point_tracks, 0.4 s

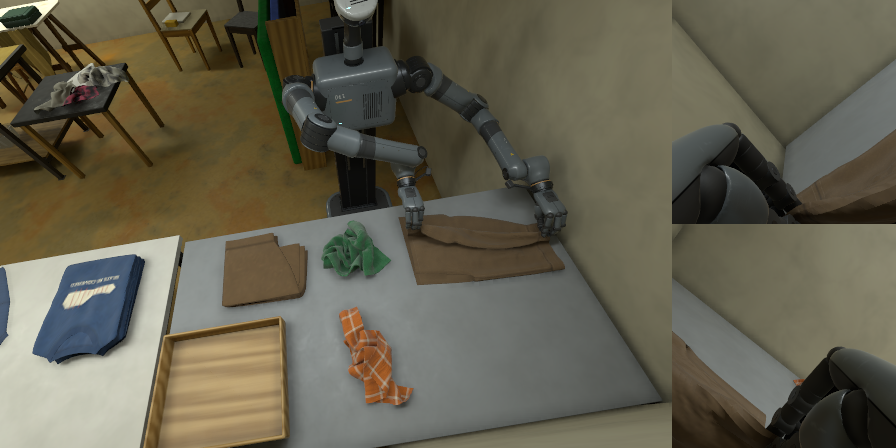R 279 4 1067, 12 88 46, 3 46 -89, 0, tips 17 35 124, 24 50 125, 6 51 125, -13 48 121. L 701 26 1025, 18 89 43, -8 -42 90, 1, tips 16 -34 124, 24 -52 125, 6 -52 126, -13 -48 121. Base. Camera 999, -10 -56 -82
0: (415.0, 192.2, 1.012)
1: (414.3, 222.8, 1.075)
2: (415.8, 225.4, 1.058)
3: (0.017, 0.035, 0.124)
4: (0.024, 0.050, 0.125)
5: (0.006, 0.051, 0.125)
6: (-0.013, 0.048, 0.121)
10: (548.2, 197.9, 0.974)
11: (541.8, 229.4, 1.035)
12: (546.2, 232.2, 1.016)
13: (0.016, -0.034, 0.124)
14: (0.024, -0.052, 0.125)
15: (0.006, -0.052, 0.126)
16: (-0.013, -0.048, 0.121)
base: (0.000, 0.000, 0.000)

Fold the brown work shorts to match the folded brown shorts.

0: (419.9, 196.6, 0.959)
1: (418.7, 227.8, 1.026)
2: (420.4, 230.8, 1.009)
3: (0.022, 0.072, 0.106)
4: (0.022, 0.028, 0.114)
5: (0.006, 0.040, 0.118)
10: (554.0, 199.7, 0.949)
11: (546.9, 231.6, 1.011)
12: (551.2, 234.4, 0.993)
13: (0.022, -0.073, 0.105)
14: (0.022, -0.028, 0.114)
15: (0.006, -0.039, 0.119)
16: (-0.012, -0.048, 0.121)
